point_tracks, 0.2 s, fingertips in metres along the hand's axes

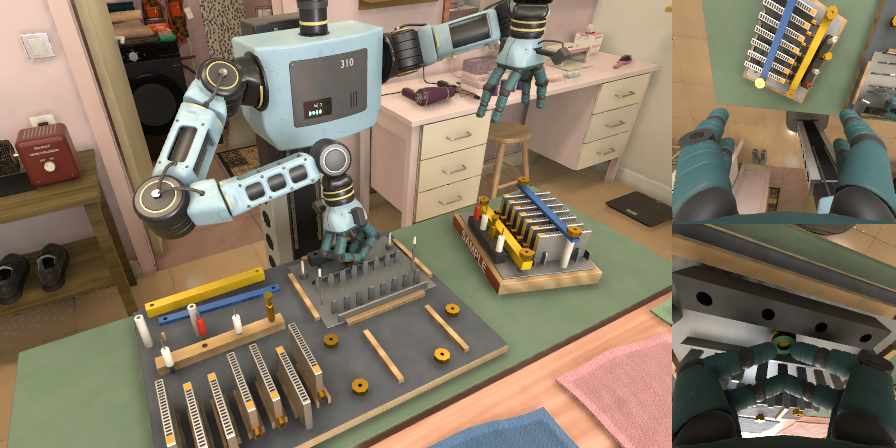R 39 77 907, 23 91 35, 73 -40 55, 11, tips 19 -14 109, 19 14 109, -19 6 108, -19 -6 108. L 352 -235 896, 3 83 56, -85 32 -43, 112, tips 19 66 131, 19 -66 131, -19 -66 131, -19 66 131. Base. Camera 607, -3 -83 -56
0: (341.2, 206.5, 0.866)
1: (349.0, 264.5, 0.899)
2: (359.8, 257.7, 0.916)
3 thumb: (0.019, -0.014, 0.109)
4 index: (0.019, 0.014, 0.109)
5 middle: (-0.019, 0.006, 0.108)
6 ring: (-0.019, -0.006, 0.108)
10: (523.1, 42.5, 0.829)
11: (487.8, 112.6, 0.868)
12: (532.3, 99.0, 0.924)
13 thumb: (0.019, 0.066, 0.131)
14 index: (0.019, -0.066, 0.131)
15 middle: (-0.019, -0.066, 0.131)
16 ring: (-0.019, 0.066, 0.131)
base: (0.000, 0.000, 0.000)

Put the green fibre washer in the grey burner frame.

0: (341.1, 208.5, 0.868)
1: (350.8, 265.1, 0.904)
2: (357.8, 260.7, 0.915)
3 thumb: (0.019, -0.009, 0.106)
4 index: (0.019, 0.007, 0.104)
5 middle: (-0.019, 0.001, 0.105)
6 ring: (-0.019, -0.001, 0.105)
10: (523.0, 42.5, 0.829)
11: (487.7, 112.6, 0.868)
12: (532.3, 99.1, 0.924)
